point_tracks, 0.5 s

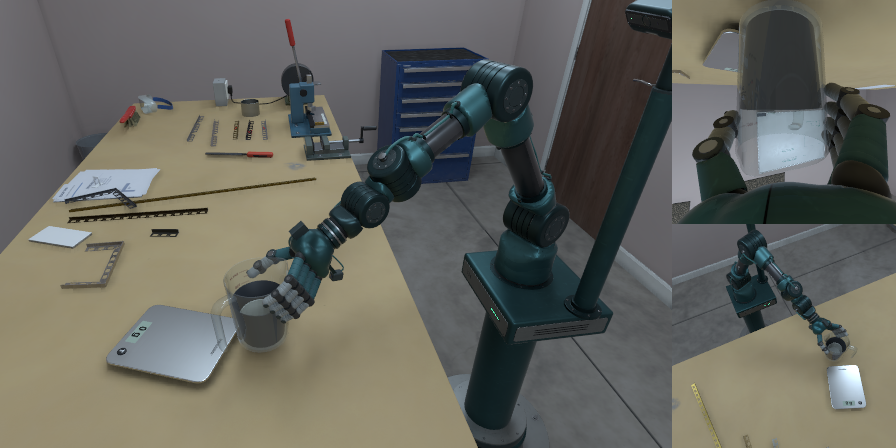R -129 123 817, -75 65 -11, 50 45 -74, 106, tips 0 -65 145, 35 53 147, 12 57 147, -12 60 147, -35 61 146. Camera 681, -1 -85 -53
0: (314.7, 246.4, 0.831)
1: (254.6, 270.5, 0.864)
2: (280.3, 307.9, 0.771)
3: (0.000, -0.065, 0.145)
4: (0.035, 0.053, 0.147)
5: (0.012, 0.057, 0.147)
6: (-0.012, 0.060, 0.147)
7: (-0.035, 0.061, 0.146)

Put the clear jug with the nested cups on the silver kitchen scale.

0: (252.4, 248.4, 0.823)
1: (195.9, 271.6, 0.857)
2: (208.0, 306.2, 0.772)
3: (0.000, -0.040, 0.147)
4: (0.035, 0.048, 0.148)
5: (0.012, 0.046, 0.148)
6: (-0.012, 0.048, 0.148)
7: (-0.035, 0.049, 0.148)
